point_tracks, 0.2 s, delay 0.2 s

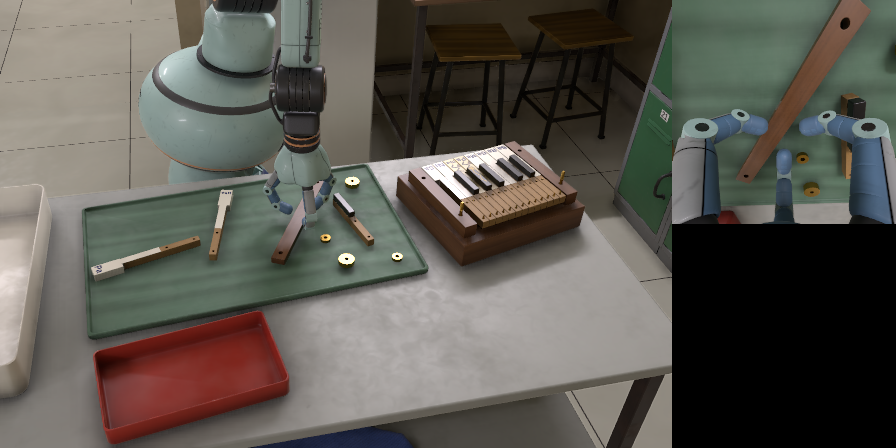R -57 -15 1286, -1 78 63, 96 18 -21, 39, tips 0 -28 133, 23 13 132, -24 14 132. Base. Camera 818, 1 -78 -63
0: (301.3, 157.9, 1.210)
1: (286.8, 211.4, 1.292)
2: (318.4, 217.4, 1.280)
3: (0.000, -0.028, 0.133)
4: (0.023, 0.013, 0.132)
5: (-0.024, 0.014, 0.132)
base: (0.000, 0.000, 0.000)

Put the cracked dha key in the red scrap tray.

0: (331.2, 133.8, 1.205)
1: (316.6, 189.4, 1.287)
2: (347.2, 197.3, 1.267)
3: (0.000, -0.029, 0.133)
4: (0.024, 0.013, 0.132)
5: (-0.023, 0.013, 0.132)
